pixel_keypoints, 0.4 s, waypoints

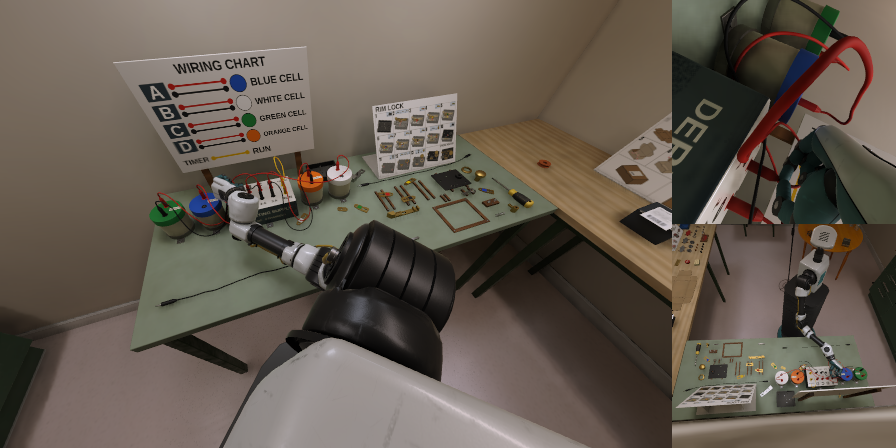R -363 -144 802, 0 -56 83, -100 0 0, 0, tips 17 38 107, 19 50 107, 7 44 64, -10 41 57, -21 41 52. Base. Head -68 50. Camera 657, 1 -64 -77

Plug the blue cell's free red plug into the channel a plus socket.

R384462499402439499394438499t499483500i497522500m499500508r500499507l501498506 B500500500
